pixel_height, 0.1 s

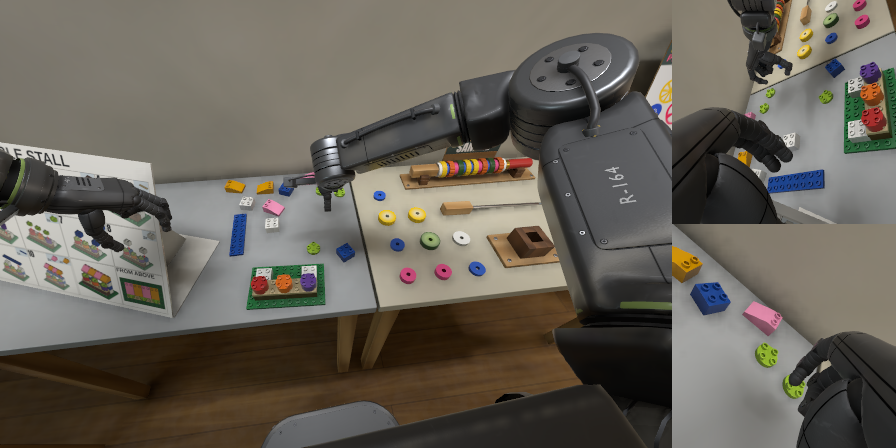R -23 447 452, 0 100 -1, -5 1 100, 37, tips 13 5 95, 13 74 96, 5 37 62, -8 34 56, -18 33 50. L -298 320 247, 0 100 0, -77 0 -64, 54, tips 12 -6 104, 20 -73 105, 6 -73 105, -8 -34 55, -18 -33 50. Base. Head -10 50. Camera 522, 0 77 64, 100 0 0

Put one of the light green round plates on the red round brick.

R336183060501499500499t500500500i500500500m500500500r500500500l500500500 L140233202500500500501t500500500i500500500m500500500r500500500l500500500 B500500500
